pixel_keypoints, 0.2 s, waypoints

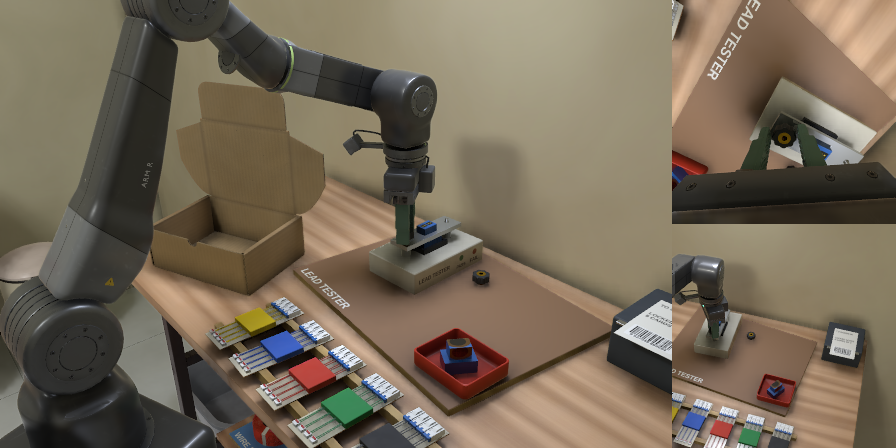R 114 12 1061, 5 90 43, 29 -42 86, 33. Camera 573, -5 -90 -43

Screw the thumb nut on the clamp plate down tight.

R568407499571517505565501495
